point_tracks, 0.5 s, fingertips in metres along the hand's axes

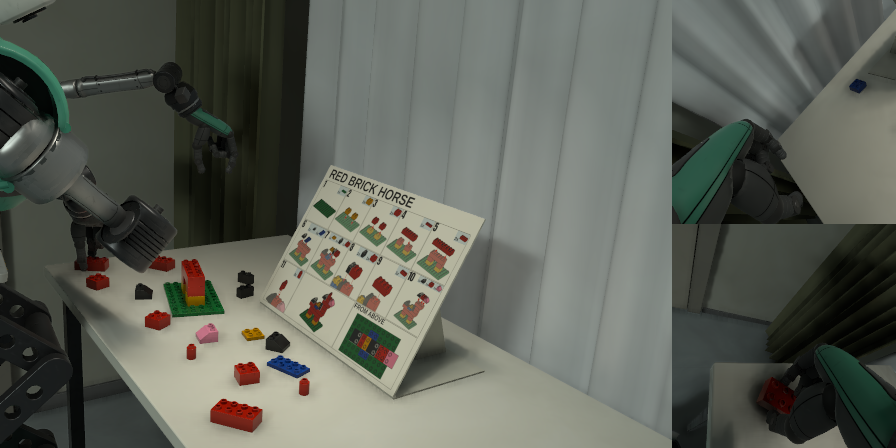R -526 78 1525, -7 96 28, 2 -27 96, 19, tips 16 23 124, 15 70 125, 6 44 75, -10 40 66, -22 39 60. L -272 -127 1623, -7 96 27, -95 3 -32, 29, tips 15 -17 124, 15 -77 125, 6 -44 74, -10 -40 66, -21 -39 59. Camera 537, 6 -96 -27
0: (85.5, 205.0, 1.492)
1: (83.7, 262.7, 1.507)
2: (90.1, 256.8, 1.544)
3 thumb: (0.016, 0.023, 0.124)
4 index: (0.015, 0.070, 0.125)
5 middle: (0.006, 0.044, 0.075)
6 ring: (-0.010, 0.040, 0.066)
7 little: (-0.022, 0.039, 0.060)
10: (215.7, 113.3, 1.591)
11: (203.7, 166.6, 1.615)
12: (225.3, 166.6, 1.631)
13 thumb: (0.015, -0.017, 0.124)
14 index: (0.015, -0.077, 0.125)
15 middle: (0.006, -0.044, 0.074)
16 ring: (-0.010, -0.040, 0.066)
17 little: (-0.021, -0.039, 0.059)

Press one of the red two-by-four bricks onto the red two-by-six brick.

0: (86.0, 204.2, 1.492)
1: (85.8, 260.5, 1.515)
2: (89.1, 257.4, 1.535)
3 thumb: (0.017, 0.045, 0.118)
4 index: (0.018, 0.047, 0.118)
5 middle: (0.006, 0.044, 0.071)
6 ring: (-0.010, 0.040, 0.063)
7 little: (-0.021, 0.039, 0.057)
10: (215.8, 113.3, 1.591)
11: (203.9, 166.6, 1.615)
12: (225.2, 166.6, 1.631)
13 thumb: (0.015, -0.016, 0.124)
17 little: (-0.022, -0.039, 0.059)
